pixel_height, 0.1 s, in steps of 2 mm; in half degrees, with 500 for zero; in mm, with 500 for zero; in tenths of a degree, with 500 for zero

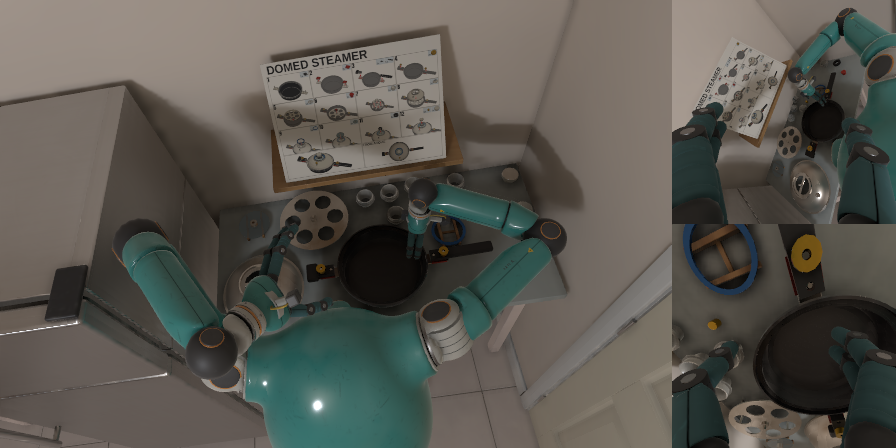R 81 1215 686, -6 100 4, -17 3 -98, 103, tips 0 -61 146, 12 60 147, -12 60 147. L -144 744 370, 47 45 75, 37 68 -64, 126, tips 0 75 145, 12 -74 147, -12 -74 147. Base. Camera 2178, -10 85 52, 99 12 0

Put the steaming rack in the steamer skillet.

R395230482507503505508t500496499i500504499m500505499 L306268717500500500500 B500500500
